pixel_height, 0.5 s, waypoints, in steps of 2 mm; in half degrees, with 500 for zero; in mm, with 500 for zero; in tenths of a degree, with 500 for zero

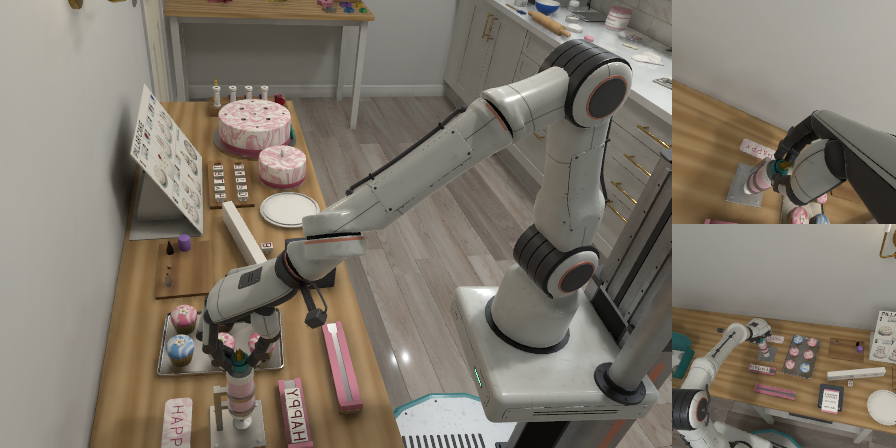R -101 726 572, -1 100 -2, -100 -1 3, 23, tips 20 45 176, 34 89 178, 9 90 178, -14 61 80, -31 59 72. Base. Camera 1734, 5 60 80, 100 -8 0

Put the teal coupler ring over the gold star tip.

R238357503500579499485t502517495i498491497m500492497r500500500l501499500 B500500500
